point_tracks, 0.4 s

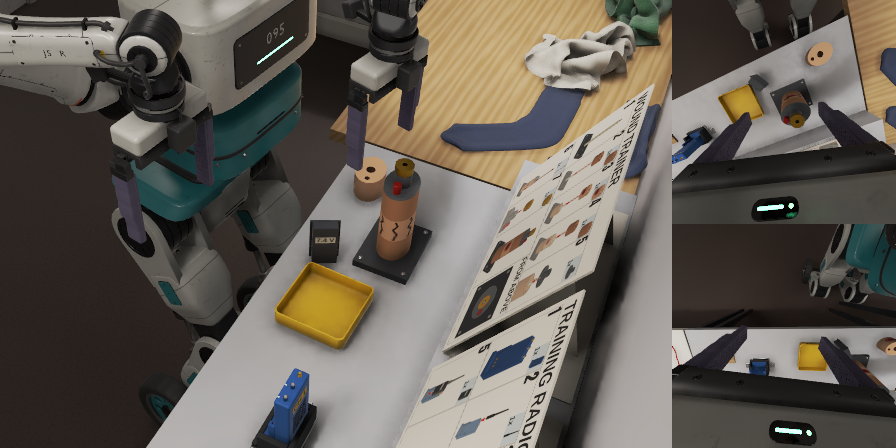R -227 -29 1132, -5 70 72, 56 -58 60, 128. L 71 -131 1281, -5 70 72, 64 -53 56, 120. Base. Camera 1071, 5 -70 -72
0: (162.1, 134.8, 1.046)
1: (133.3, 233.1, 1.088)
2: (206.1, 173.1, 1.176)
10: (387.4, 76.2, 1.195)
11: (406.5, 119.0, 1.320)
12: (352.1, 161.2, 1.242)
base: (0.000, 0.000, 0.000)

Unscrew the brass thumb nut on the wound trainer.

0: (162.2, 134.8, 1.046)
1: (133.4, 233.1, 1.088)
2: (206.2, 173.1, 1.176)
10: (411.5, 99.3, 1.220)
11: (417.1, 151.3, 1.323)
12: (388.6, 168.7, 1.290)
